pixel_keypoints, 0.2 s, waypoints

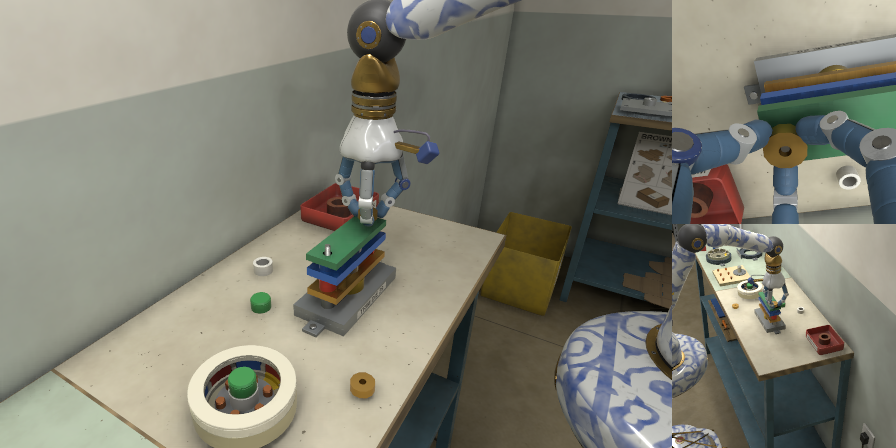R 50 -18 692, -1 88 47, -95 15 -29, 22, tips 0 -18 143, 17 8 144, -17 11 144. Base. Camera 431, 0 -88 -47

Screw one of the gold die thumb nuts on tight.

R535363501544480489520477514t500525483i462481467m536478469 B500500500
